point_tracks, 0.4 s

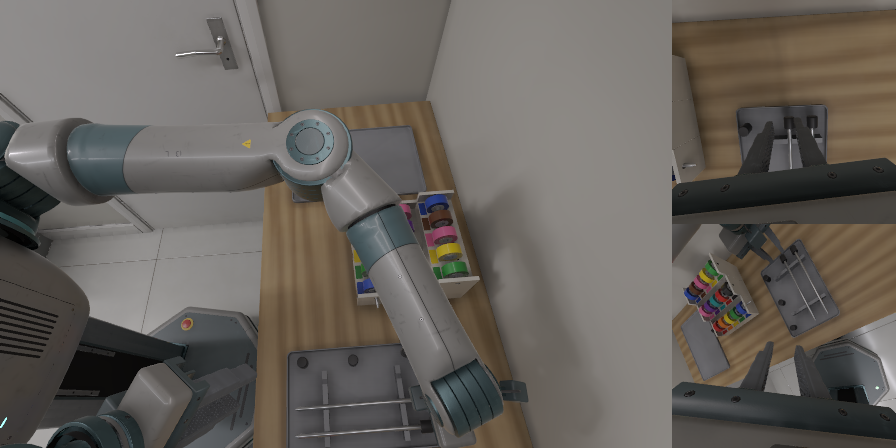R -131 218 428, 32 17 93, -50 87 1, 36. L 170 314 603, 10 46 88, 17 86 -47, 34. Base. Camera 1556, -3 -48 -88
0: (160.5, 426.8, 0.316)
1: (245.7, 370.3, 0.427)
2: (224.7, 407.0, 0.428)
10: (438.3, 392.2, 0.497)
11: (431.4, 409.1, 0.590)
12: (422.5, 376.5, 0.616)
base: (0.000, 0.000, 0.000)

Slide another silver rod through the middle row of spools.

0: (160.6, 426.5, 0.315)
1: (245.8, 370.0, 0.427)
2: (224.7, 406.8, 0.428)
10: (438.4, 399.2, 0.504)
11: (430.7, 416.3, 0.595)
12: (424.6, 383.4, 0.622)
